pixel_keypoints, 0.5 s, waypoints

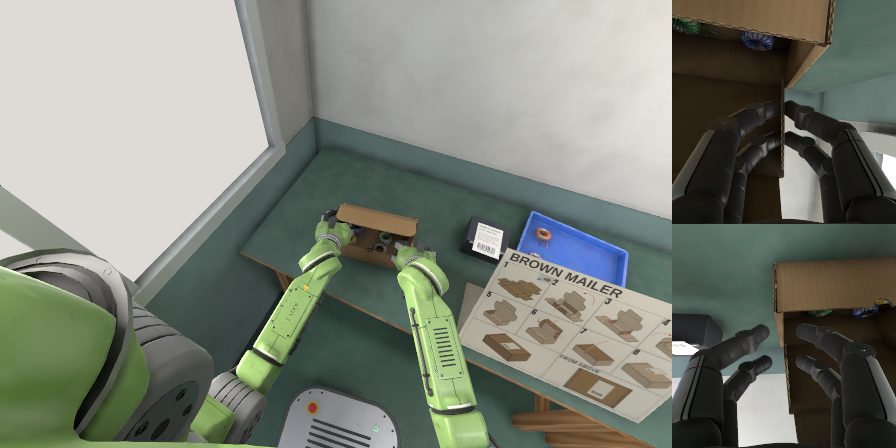R 213 79 784, 18 -13 97, -96 -24 14, 26, tips 18 -22 147, 18 21 147, -18 20 147, -18 -21 146. L 13 -19 837, 19 -44 88, -98 -9 17, 0, tips 18 5 146, 18 -8 146, -18 -7 146, -18 6 146. Base. Camera 1578, 0 -59 -80

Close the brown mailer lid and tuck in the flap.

R612564476612555481592547483t500501500i500501500m500500500r500500500 L495518501499490503509491501t500488494i500516492m500519491r500486494 B499500500
